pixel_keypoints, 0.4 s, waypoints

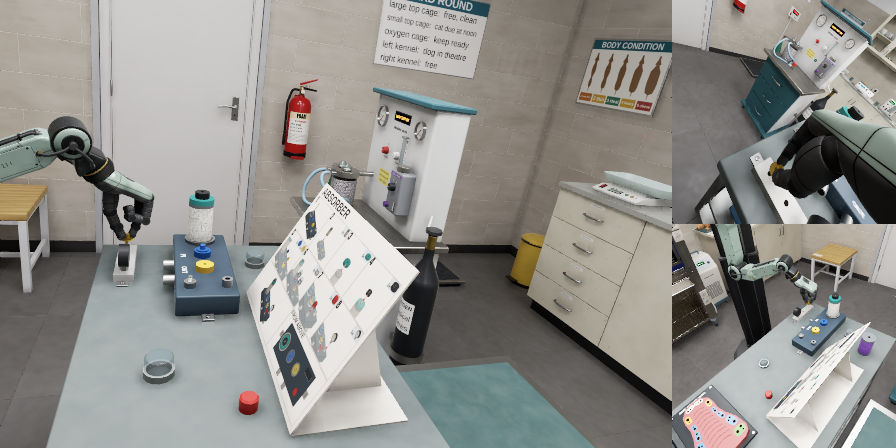R -491 18 1118, -15 93 33, 68 -15 72, 0, tips 20 43 148, 22 68 150, 8 52 81, -13 49 72. Base. Camera 524, 15 -93 -33

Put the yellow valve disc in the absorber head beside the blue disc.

R308431476304507477312505477t501509498i502491497m500501495r500502496 B500500500
